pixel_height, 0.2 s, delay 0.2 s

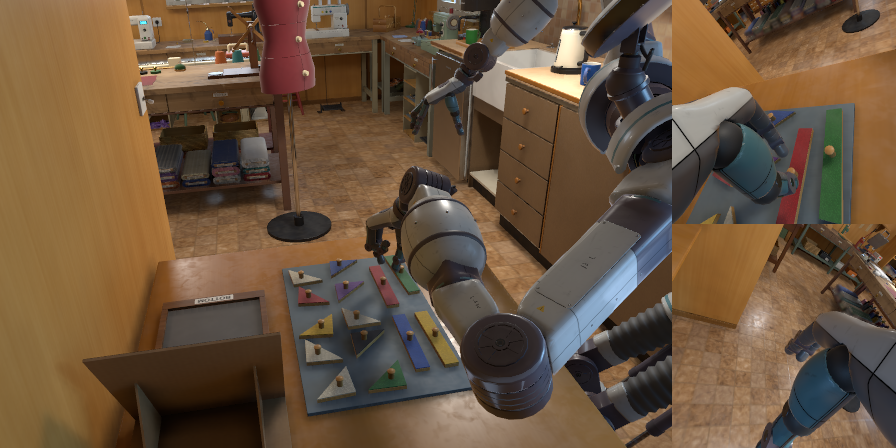R 308 514 1721, 0 100 0, -97 0 25, 119, tips 21 -14 152, 30 130 154, 6 130 155. L 98 657 1139, 1 100 1, 71 0 -70, 12, tips 21 -35 153, 23 -81 155, 8 -55 93. Base. Camera 738, -2 44 90, 100 4 0

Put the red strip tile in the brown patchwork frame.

R437129224t500500500i500500500 L385262075500500500499t500500500i499500500m500500500
